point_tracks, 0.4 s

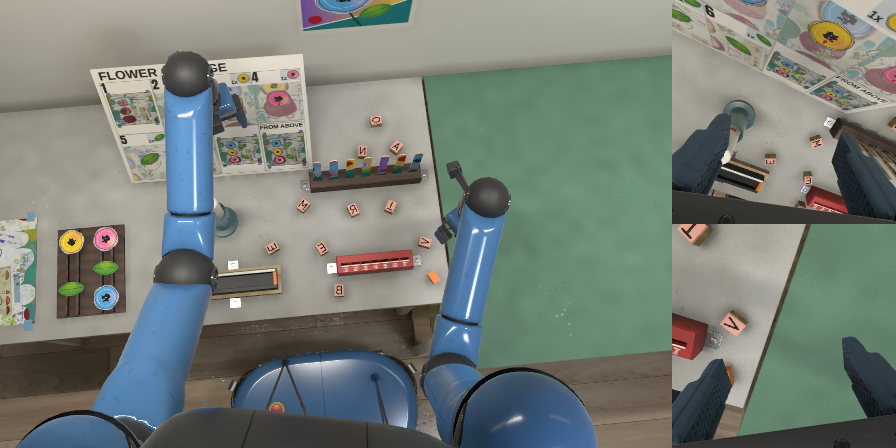R 260 -2 1302, -1 19 98, 81 -57 12, 94. L -225 -183 1192, 3 21 98, 93 -35 5, 86. Base. Camera 1383, 0 -24 -97
0: (472.7, 209.9, 1.184)
1: (437.9, 237.4, 1.295)
2: (481.2, 206.4, 1.309)
10: (202.5, 101.6, 1.075)
11: (243.3, 117.5, 1.195)
12: (190.9, 136.6, 1.190)
base: (0.000, 0.000, 0.000)

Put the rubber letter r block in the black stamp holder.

0: (472.7, 210.0, 1.184)
1: (437.9, 237.5, 1.295)
2: (481.2, 206.5, 1.309)
10: (221.3, 119.4, 1.101)
11: (248.9, 130.6, 1.219)
12: (233.2, 153.0, 1.214)
